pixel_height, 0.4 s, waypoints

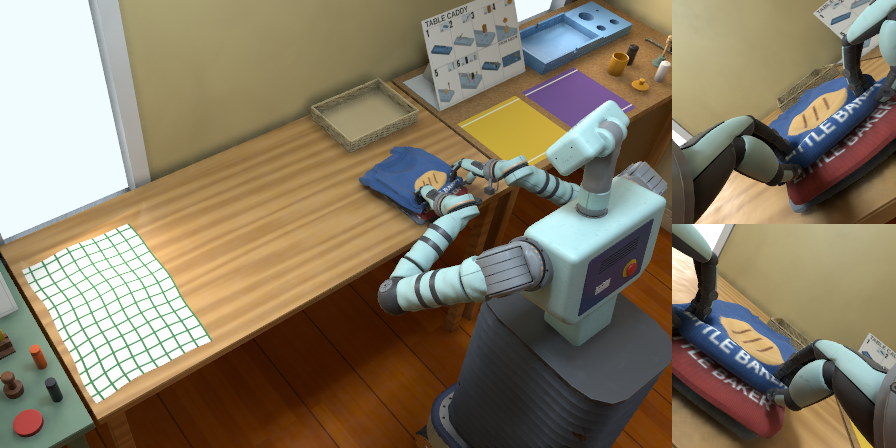R 429 1431 1517, -37 92 13, -62 -35 70, 13, tips 13 26 105, 18 50 106, 3 52 105. L 331 1431 1420, -8 93 37, 62 33 -71, 12, tips 13 -26 105, 18 -51 106, 4 -51 106. Base. Camera 1491, 4 73 68, 100 -6 0

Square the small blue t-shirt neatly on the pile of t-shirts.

R453180060504500504487t499509499i500490499m500493500 L423202060504500503488t500490500i500510499m500509500 B500500500
